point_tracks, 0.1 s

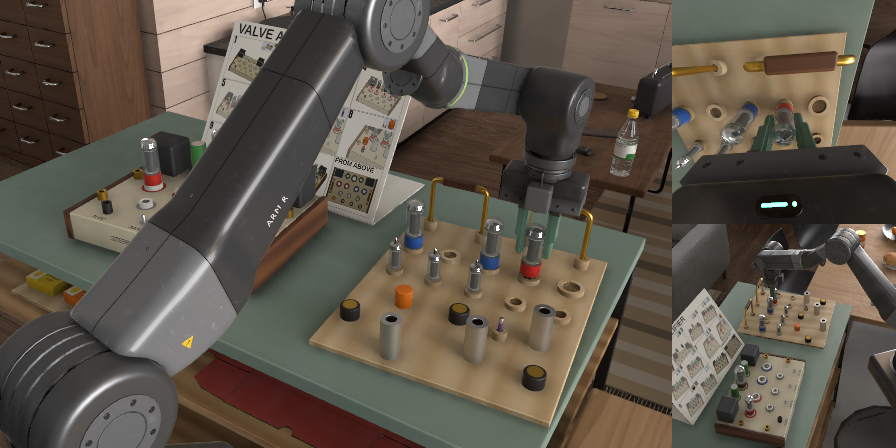R 291 32 1041, -1 87 49, 90 23 -38, 27. Base. Camera 610, 1 -87 -49
0: (545.9, 170.6, 0.982)
1: (517.0, 240.9, 1.050)
2: (549.4, 248.6, 1.032)
base: (0.000, 0.000, 0.000)

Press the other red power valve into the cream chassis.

0: (547.9, 147.9, 0.966)
1: (527.9, 222.9, 1.029)
2: (541.7, 226.1, 1.021)
